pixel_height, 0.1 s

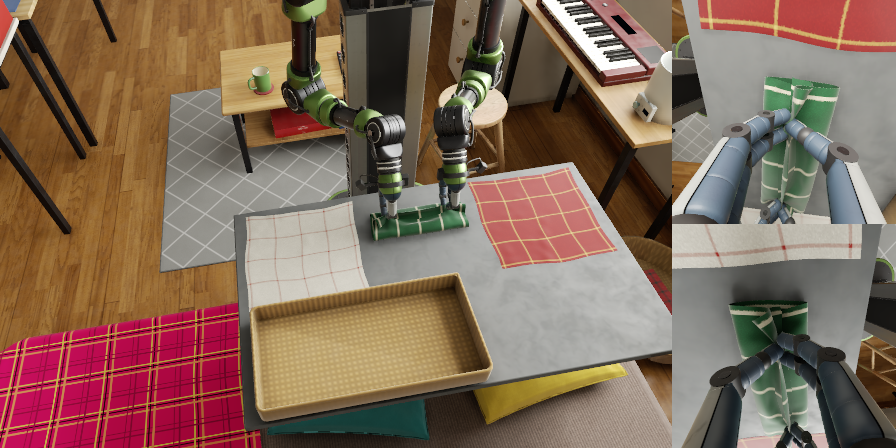R 84 1067 904, 0 100 3, -14 -3 99, 0, tips 0 -9 146, 12 1 147, -12 1 147. L 246 1067 930, 0 100 3, 14 3 -99, 0, tips 0 10 146, 12 -2 147, -12 -2 147. Base. Camera 1115, -4 78 63, 100 5 0

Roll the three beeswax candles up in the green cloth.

R386208045500500500500t500517491i500486493m500486493 L447199044500500500501t500482491i500514493m500514493 B500500500
